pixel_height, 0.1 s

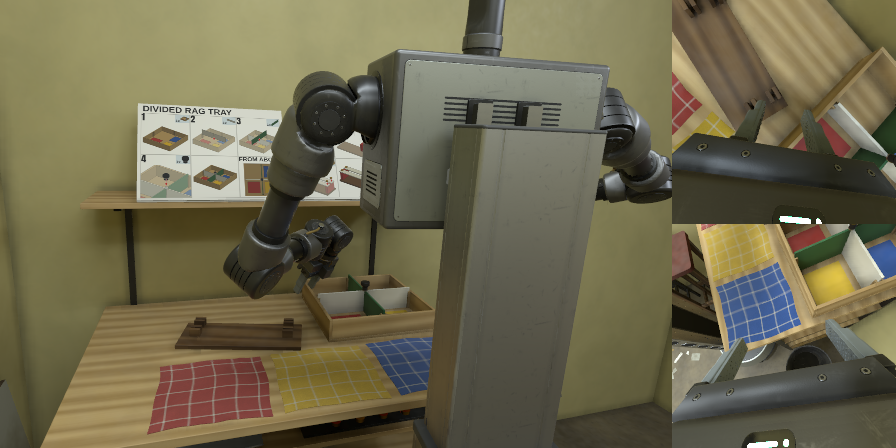R 428 407 1209, -64 76 -9, -14 0 99, 110. L -70 466 1220, -39 86 32, 63 0 77, 50. Base. Camera 614, 1 22 98, 100 -4 0

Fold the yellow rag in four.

R478275207 L306285150500523507500 B500500500
